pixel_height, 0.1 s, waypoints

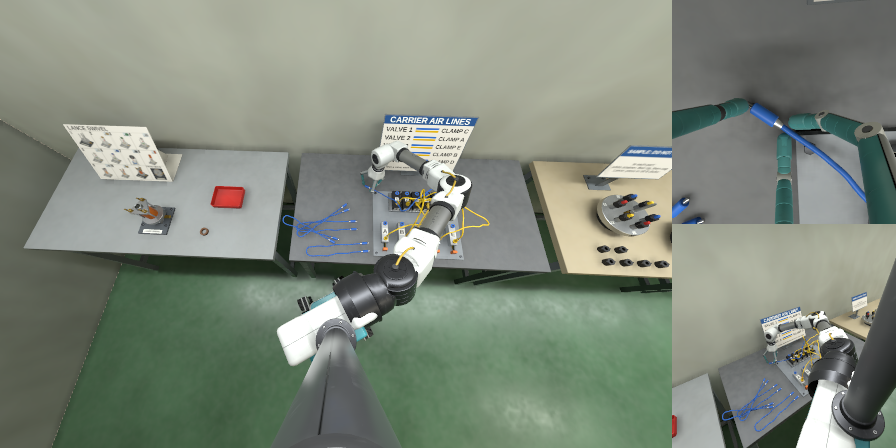R 190 1117 642, -3 100 2, 80 3 -59, 34, tips 0 -47 200, 11 6 200, -10 6 200. Base. Head -28 69. Camera 1138, 0 93 36, 100 0 0

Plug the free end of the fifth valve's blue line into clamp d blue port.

R370187020500500500481t500500499i492496498m506496498 B500499500 E501500
